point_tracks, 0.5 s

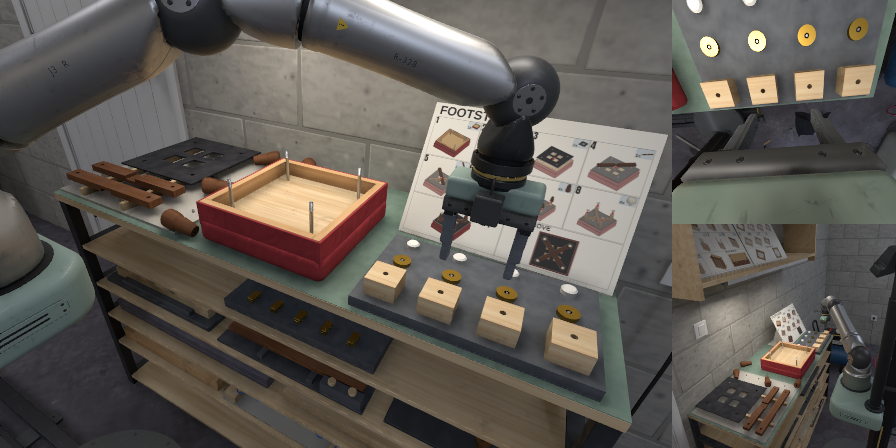R 196 49 531, -3 86 50, 87 27 -41, 76. Base. Camera 457, 2 -86 -51
0: (496.1, 178.9, 0.471)
1: (441.6, 248.0, 0.551)
2: (512.0, 269.0, 0.512)
base: (0.000, 0.000, 0.000)

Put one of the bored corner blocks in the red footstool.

0: (509.2, 187.3, 0.491)
1: (455.2, 252.8, 0.572)
2: (524.0, 273.1, 0.532)
